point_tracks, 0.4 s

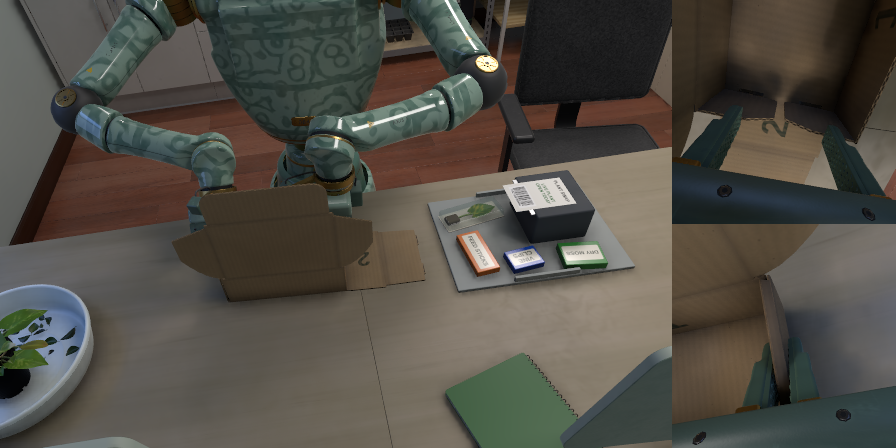R -205 82 958, 10 98 18, -99 10 2, 10. L 7 17 939, 7 70 71, -5 -71 70, 76. Base. Camera 1510, -8 -70 -71
0: (218.9, 203.9, 0.937)
1: (235.7, 264.9, 0.957)
2: (220.1, 266.5, 0.958)
10: (334.2, 183.4, 0.854)
11: (337.3, 214.1, 0.973)
12: (340.3, 250.8, 0.905)
base: (0.000, 0.000, 0.000)

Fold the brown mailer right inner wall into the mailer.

0: (219.1, 208.4, 0.940)
1: (235.2, 269.1, 0.962)
2: (221.1, 270.5, 0.962)
10: (334.7, 188.2, 0.861)
11: (337.9, 217.5, 0.980)
12: (340.9, 254.9, 0.912)
